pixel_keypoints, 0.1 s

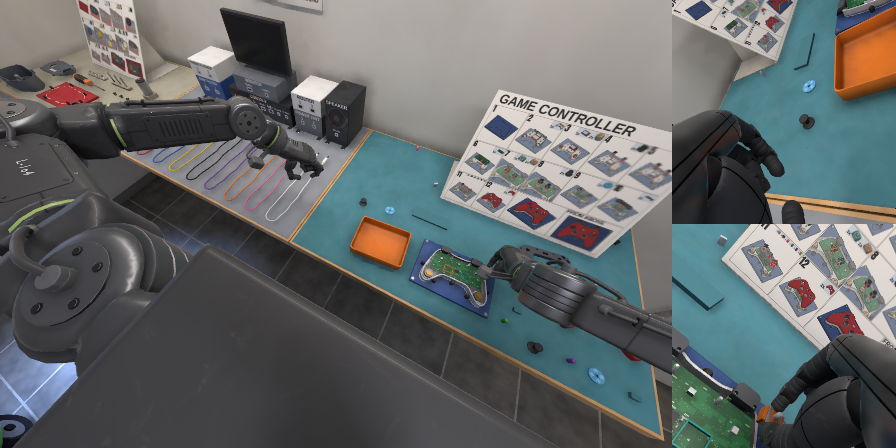R 363 105 525, 3 47 88, 51 -77 40, 3, tips 13 29 104, 14 51 105, 5 38 53, -9 35 47, -18 36 43. L -80 -120 589, 0 52 86, -98 16 -10, 12, tips 14 -22 90, 14 -57 92, 6 -37 63, -9 -34 56, -18 -33 50. Base. Head 29 59. Camera 564, 0 -52 -86

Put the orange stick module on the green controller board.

R654531515624564514626556509t501508498i501491497m500500500r500500500l500500500 L462374500461432500476429501t500501500i500500500m500500500r500500500l500500500 B500500500
